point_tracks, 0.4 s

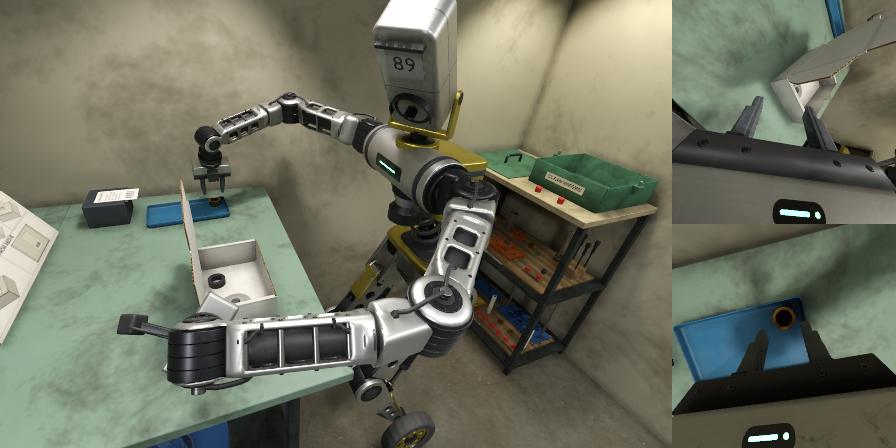R -416 -117 1146, -20 63 75, 91 -16 38, 46. L -217 169 560, -33 15 93, 45 -84 30, 56. Base. Camera 599, 7 -85 -52
0: (209.7, 161.3, 1.056)
1: (202.0, 189.5, 1.133)
2: (222.5, 187.2, 1.158)
10: (201.2, 336.8, 0.448)
11: (216.4, 304.3, 0.571)
12: (190.4, 347.2, 0.548)
base: (0.000, 0.000, 0.000)

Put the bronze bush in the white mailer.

0: (210.7, 171.7, 1.087)
1: (203.1, 198.5, 1.165)
2: (223.1, 196.0, 1.190)
10: (201.1, 336.8, 0.448)
11: (216.3, 304.2, 0.571)
12: (190.4, 347.2, 0.548)
